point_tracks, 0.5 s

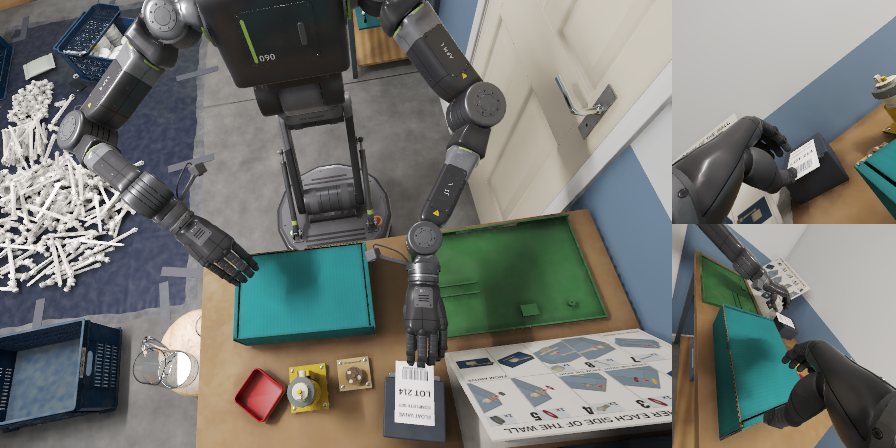R -211 78 830, 30 54 79, 76 37 -54, 75, tips 15 2 125, 21 92 125, 4 92 125, -12 93 121, -28 94 108. L 154 253 756, 4 92 39, 14 -39 91, 24, tips 15 -27 125, 21 -67 126, 4 -66 125, -12 -67 121, -27 -69 109. Base. Camera 1776, -11 -42 -90
0: (206.4, 229.8, 0.735)
1: (224.5, 249.9, 0.856)
2: (251.8, 268.3, 0.804)
3: (0.015, 0.002, 0.125)
4: (0.021, 0.092, 0.125)
5: (0.004, 0.092, 0.125)
6: (-0.012, 0.093, 0.121)
7: (-0.028, 0.094, 0.108)
10: (415.9, 300.3, 0.709)
11: (412.5, 343.7, 0.776)
12: (413.6, 359.4, 0.736)
13: (0.015, -0.027, 0.125)
14: (0.021, -0.067, 0.126)
15: (0.004, -0.066, 0.125)
16: (-0.012, -0.067, 0.121)
17: (-0.027, -0.069, 0.109)
base: (0.000, 0.000, 0.000)

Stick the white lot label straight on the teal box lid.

0: (181.8, 263.7, 0.739)
1: (201.6, 280.5, 0.858)
2: (236.1, 286.1, 0.819)
3: (0.015, 0.001, 0.125)
7: (-0.027, 0.094, 0.107)
10: (415.8, 300.5, 0.709)
11: (412.4, 343.9, 0.776)
12: (413.5, 359.6, 0.736)
15: (0.004, -0.067, 0.125)
16: (-0.013, -0.067, 0.121)
